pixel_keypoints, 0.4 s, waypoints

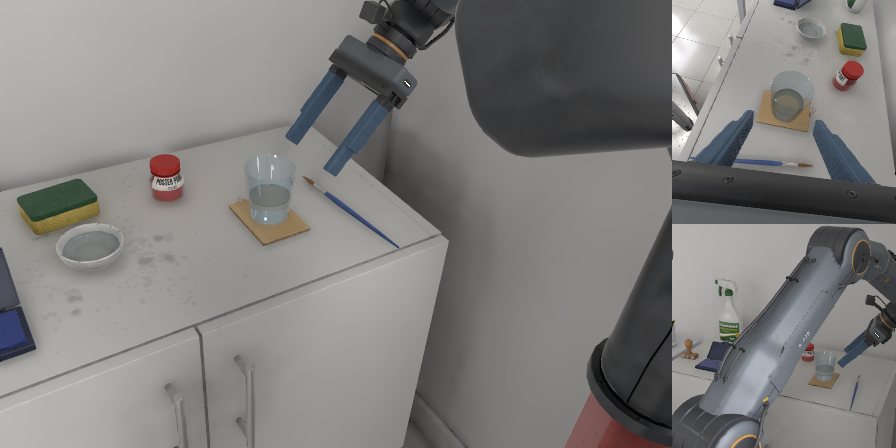R -32 -109 932, -60 79 11, -60 -54 59, 87. Camera 1367, 7 -81 -59

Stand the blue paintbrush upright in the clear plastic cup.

R529265484510394510471362468
